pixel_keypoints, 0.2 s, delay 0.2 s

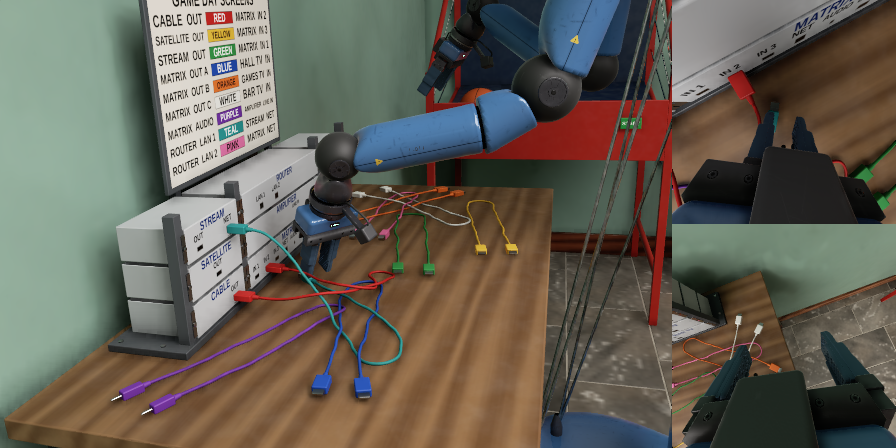R 240 -344 1687, -46 73 51, 47 -29 84, 94. L -34 70 1168, -17 78 60, 83 -21 51, 27. Base. Camera 446, -6 -95 -30

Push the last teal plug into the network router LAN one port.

R620233500 L485479494 B500500500
